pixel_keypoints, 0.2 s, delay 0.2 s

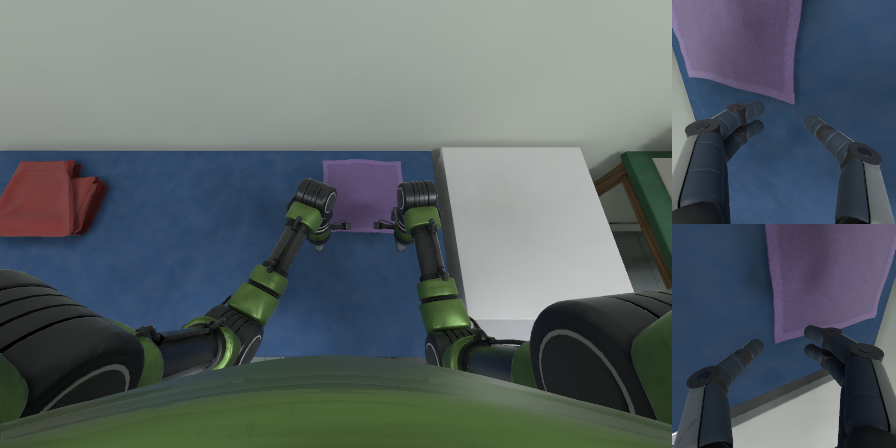R 183 13 949, 0 2 100, 0 -100 2, 44, tips 0 -31 146, 12 30 146, -12 30 146. L -46 13 948, 0 1 100, -1 100 -1, 45, tips 0 32 146, 12 -30 147, -12 -30 147. Base. Head 0 66. Camera 1741, 0 -41 -91

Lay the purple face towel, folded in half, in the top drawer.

R567503502559522502559485502t500500500i500500500m500500500 L479504503483522503483486503t500499500i500500500m500500500 B509500501 E499500
